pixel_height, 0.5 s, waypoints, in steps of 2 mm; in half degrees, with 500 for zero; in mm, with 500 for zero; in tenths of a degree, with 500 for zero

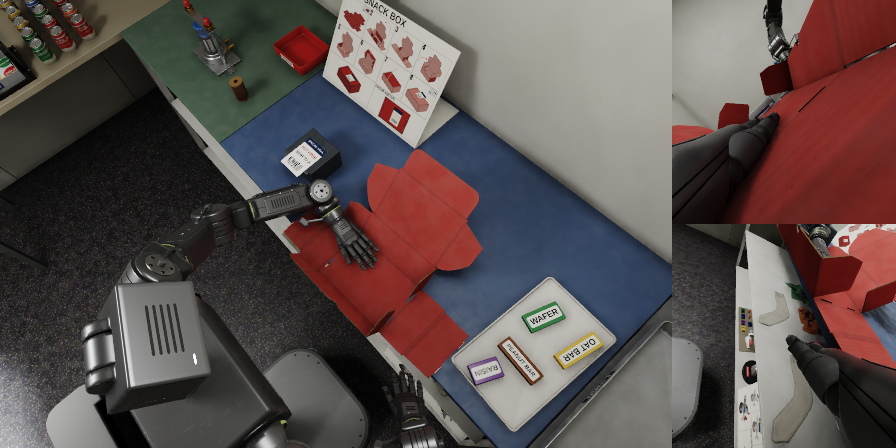R 10 1155 56, -11 98 -15, -2 14 99, 25, tips 47 87 62, 22 120 81, 4 129 85, -15 121 82, -33 103 71. L -91 1174 466, 25 90 -36, -53 44 73, 24, tips 44 -88 62, 23 -121 81, 4 -129 85, -15 -122 82, -34 -105 70. Base. Camera 1979, -11 90 43, 99 12 0

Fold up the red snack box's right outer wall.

R394385429501503500500t500500500i500500500m500500501r500500501l500499501 L353257397503501503485t499500500i502507507m503510510r503506506l500500500 B500500500
